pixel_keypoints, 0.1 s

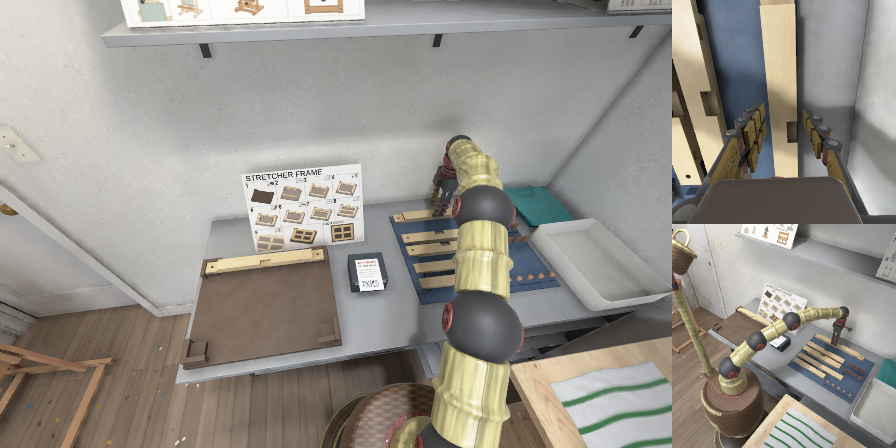R 413 -69 1064, 0 67 75, -13 -74 66, 51. Base. Camera 1615, 0 -66 -75

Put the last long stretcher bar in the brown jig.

R605447514599488513593470513 B500500500
